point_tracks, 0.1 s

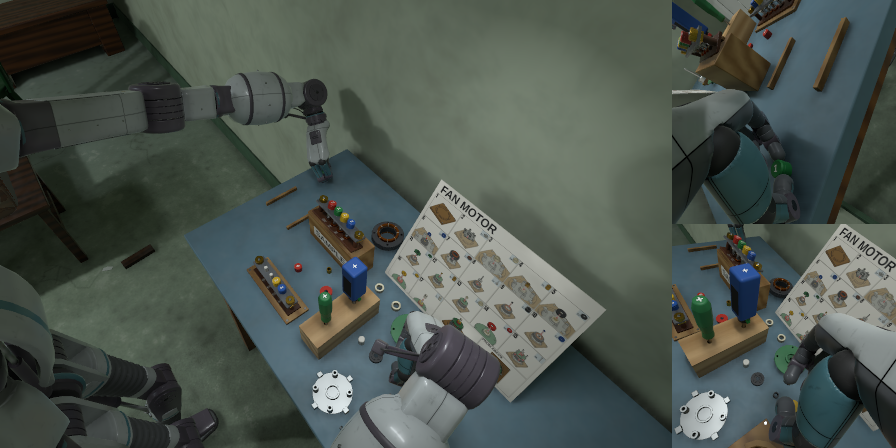R 116 257 810, -27 67 69, 32 -61 72, 8, tips 24 38 133, 26 78 136, 9 54 92. L -30 -161 1393, 29 58 76, -4 -79 61, 9, tips 24 -36 133, 27 -76 135, 9 -54 93. Base. Camera 999, -2 -62 -79
0: (423.8, 328.1, 0.728)
1: (395.5, 366.8, 0.800)
2: (398.7, 354.4, 0.820)
3: (0.024, 0.038, 0.133)
4: (0.026, 0.078, 0.136)
5: (0.009, 0.054, 0.092)
10: (313.5, 146.4, 1.302)
11: (325.6, 169.9, 1.402)
12: (325.8, 176.3, 1.385)
13: (0.024, -0.036, 0.133)
14: (0.027, -0.076, 0.135)
15: (0.009, -0.054, 0.093)
base: (0.000, 0.000, 0.000)

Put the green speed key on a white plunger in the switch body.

0: (423.6, 328.0, 0.728)
1: (395.4, 366.7, 0.800)
2: (398.5, 354.3, 0.820)
4: (0.027, 0.078, 0.136)
10: (313.2, 144.5, 1.294)
11: (325.4, 168.6, 1.393)
12: (325.6, 174.2, 1.378)
13: (0.024, -0.038, 0.131)
14: (0.027, -0.074, 0.134)
15: (0.009, -0.053, 0.089)
